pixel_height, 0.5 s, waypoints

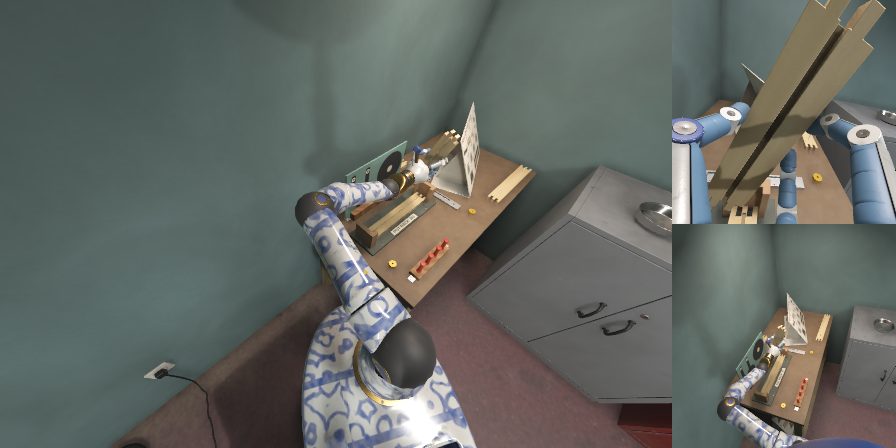R 378 507 714, 80 -5 59, 58 30 -76, 53, tips 0 -46 146, 21 20 144, -22 19 144. Base. Camera 778, 0 78 63, 100 0 0

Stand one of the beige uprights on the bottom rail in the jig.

R440161252490489492485t500520496i496485497m504489498 B500500500
